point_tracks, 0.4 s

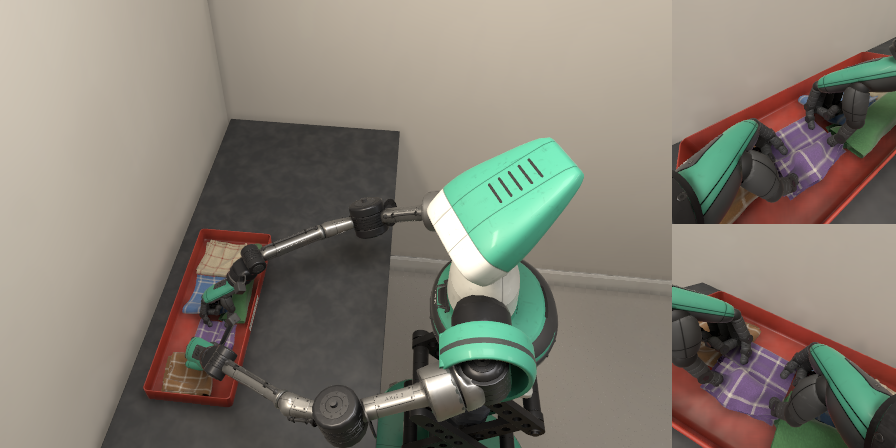R -323 271 1598, -1 90 44, -100 -3 2, 19, tips 17 22 123, 16 68 124, 6 44 72, -10 40 64, -22 39 58. L -323 334 1538, 16 31 94, 93 26 -25, 19, tips 16 -22 124, 16 -69 124, 6 -43 72, -10 -40 64, -21 -39 58. Base. Camera 2229, 0 -68 -74
0: (213.5, 284.6, 1.545)
1: (224.0, 322.3, 1.597)
2: (209.8, 321.9, 1.598)
3: (0.017, 0.022, 0.123)
4: (0.016, 0.068, 0.124)
5: (0.006, 0.044, 0.072)
6: (-0.010, 0.040, 0.064)
7: (-0.022, 0.039, 0.058)
10: (194.7, 344.7, 1.426)
11: (219.0, 352.1, 1.534)
12: (206.0, 347.5, 1.543)
13: (0.016, -0.022, 0.124)
14: (0.016, -0.069, 0.124)
15: (0.006, -0.043, 0.072)
16: (-0.010, -0.040, 0.064)
17: (-0.021, -0.039, 0.058)
base: (0.000, 0.000, 0.000)

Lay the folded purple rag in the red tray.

0: (211.9, 285.0, 1.545)
1: (225.1, 322.6, 1.598)
2: (205.5, 322.0, 1.599)
3: (0.014, 0.014, 0.125)
4: (0.014, 0.079, 0.125)
5: (0.006, 0.044, 0.073)
6: (-0.010, 0.040, 0.065)
7: (-0.022, 0.039, 0.060)
10: (193.3, 344.2, 1.428)
11: (219.8, 352.7, 1.534)
12: (201.9, 346.3, 1.547)
13: (0.015, -0.014, 0.124)
14: (0.015, -0.078, 0.125)
15: (0.006, -0.043, 0.073)
16: (-0.010, -0.040, 0.066)
17: (-0.021, -0.039, 0.059)
